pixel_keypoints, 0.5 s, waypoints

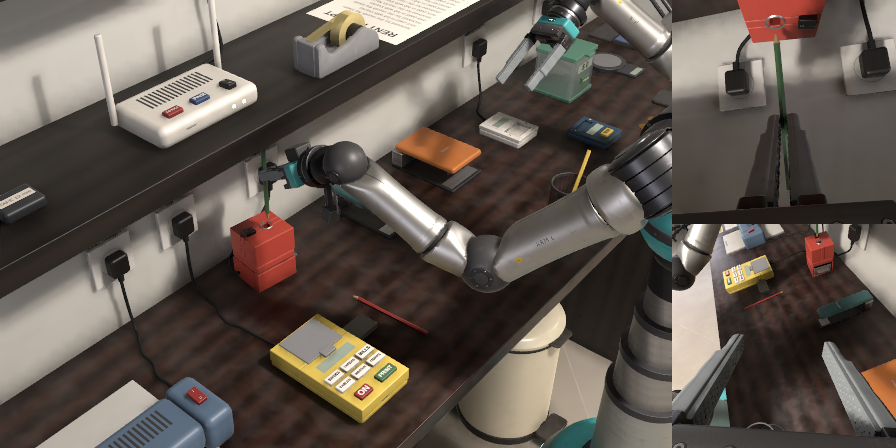R 340 -271 1653, -62 79 -4, -42 -29 86, 80. L -119 -89 1552, -58 2 81, -74 40 -54, 6. Camera 1090, -2 -80 -60

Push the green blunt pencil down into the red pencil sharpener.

R717210500 L467424509426435510434429508
